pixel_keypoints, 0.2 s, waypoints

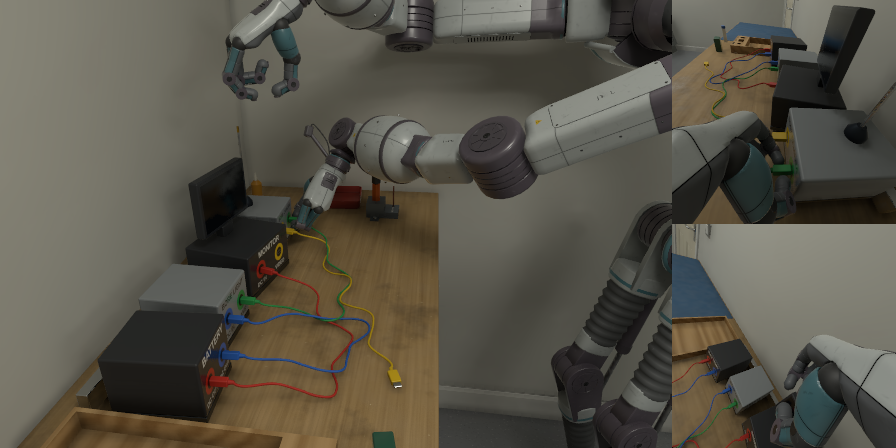R -121 -214 881, 4 90 43, -93 20 -32, 11, tips 24 36 134, 26 80 135, 9 54 92. L -104 -2 1291, -54 67 51, 1 -60 80, 5, tips 24 -40 133, 26 -77 135, 9 -53 90. Base. Camera 594, -3 -90 -43

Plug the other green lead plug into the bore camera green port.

R421200500t500500500i500500500m500500500 L483448499458493502457505497t501502500i499498500m499498506 B500500500
